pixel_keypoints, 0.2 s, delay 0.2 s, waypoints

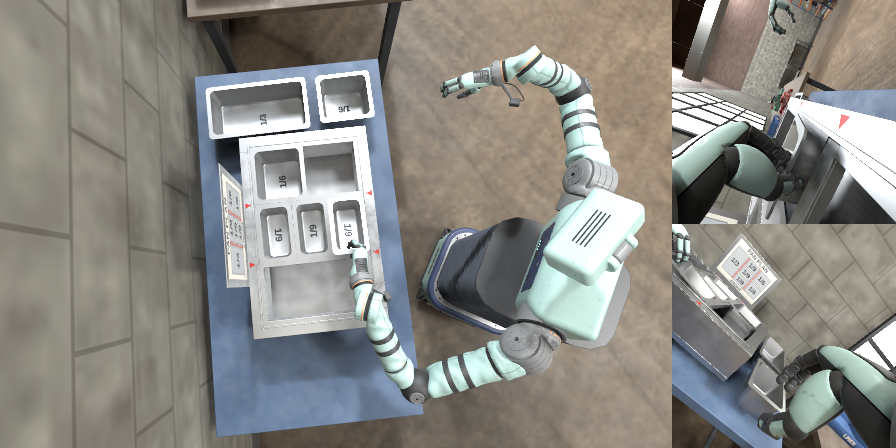R 328 -363 1148, -37 14 92, -93 -3 -37, 37, tips 13 15 104, 18 64 105, 3 65 105. L 45 73 1178, -32 -24 92, -7 97 23, 3, tips 14 -30 105, 19 -46 106, 5 -45 106. Base. Camera 1349, 0 -14 -99

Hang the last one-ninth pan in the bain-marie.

R645276500622308498607304501t500501500i500500500m500500500 L531560498514550501515526495t499514499i499486499m500485499 B500500500
